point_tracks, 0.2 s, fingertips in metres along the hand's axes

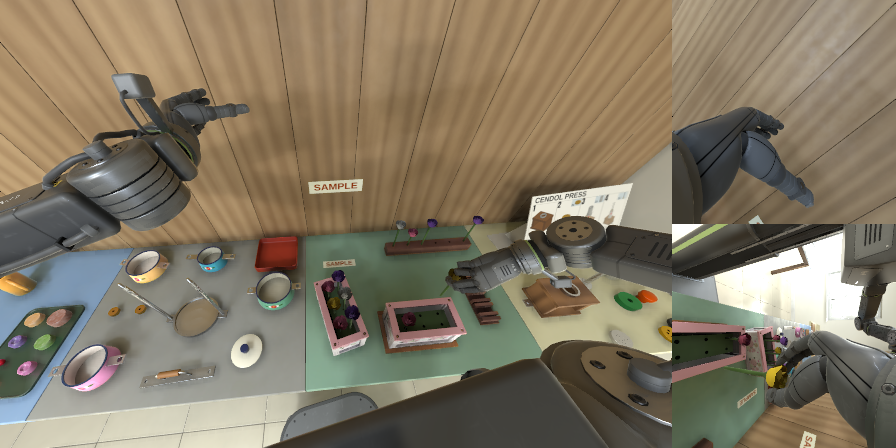R 274 118 504, -35 17 92, -79 46 -39, 30, tips 13 17 105, 20 60 106, 5 60 106, -8 34 54, -18 33 49. L -181 -191 352, 55 -60 58, 84 41 -37, 81, tips 13 10 103, 18 -89 104, 3 -90 105, -11 -90 102, -24 -88 86. Base. Camera 726, 0 -67 -74
0: (515.3, 278.1, 0.394)
1: (463.4, 269.2, 0.514)
2: (450.4, 281.6, 0.494)
3 thumb: (0.013, 0.017, 0.105)
4 index: (0.020, 0.060, 0.106)
5 middle: (0.005, 0.060, 0.106)
6 ring: (-0.008, 0.034, 0.054)
7 little: (-0.018, 0.033, 0.049)
10: (138.4, 128.3, 0.282)
11: (241.3, 108.3, 0.333)
12: (199.9, 95.2, 0.371)
13 thumb: (0.013, 0.010, 0.103)
14 index: (0.018, -0.089, 0.104)
15 middle: (0.003, -0.090, 0.105)
16 ring: (-0.011, -0.090, 0.102)
17 little: (-0.024, -0.088, 0.086)
base: (0.000, 0.000, 0.000)

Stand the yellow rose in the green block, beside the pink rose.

0: (507.8, 299.3, 0.395)
1: (452.6, 288.0, 0.511)
2: (443.2, 303.2, 0.488)
3 thumb: (0.013, 0.019, 0.105)
4 index: (0.020, 0.059, 0.105)
5 middle: (0.005, 0.060, 0.105)
7 little: (-0.017, 0.033, 0.049)
10: (138.7, 128.4, 0.282)
11: (241.4, 108.4, 0.334)
12: (200.0, 95.3, 0.371)
